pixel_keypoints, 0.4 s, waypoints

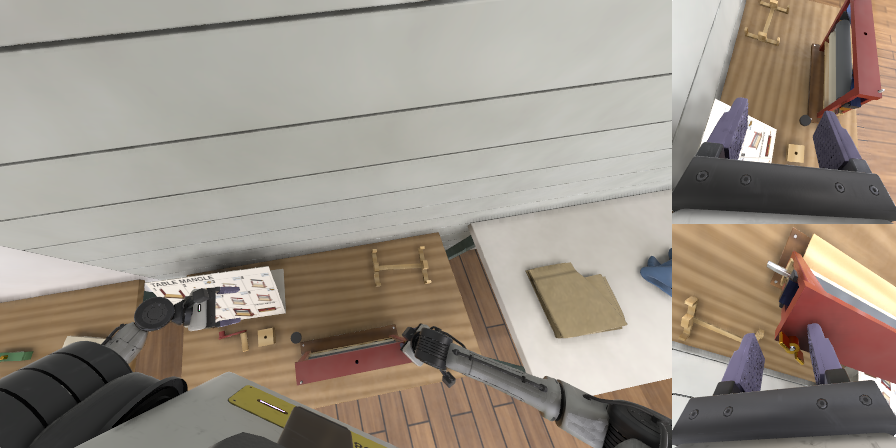R 231 357 730, 0 36 93, -69 67 -26, 48. L -279 222 656, 81 7 59, 17 92 -35, 70. Base. Camera 1102, 0 -36 -93

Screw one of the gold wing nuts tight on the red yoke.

R586683497578661500568692496 L346628501398645500397595500 B500500500
